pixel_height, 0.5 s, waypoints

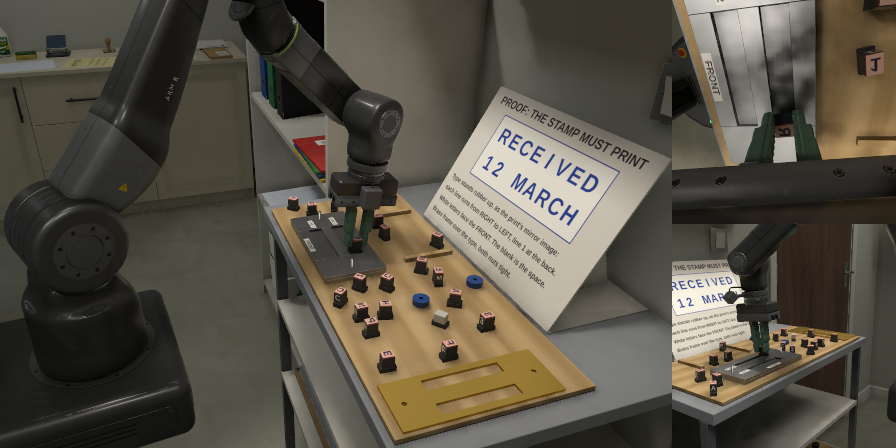R 35 506 916, -13 99 -4, 94 13 31, 17. Base. Camera 554, 0 46 89, 100 0 0

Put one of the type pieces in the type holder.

R353241043504500486496 B500499500
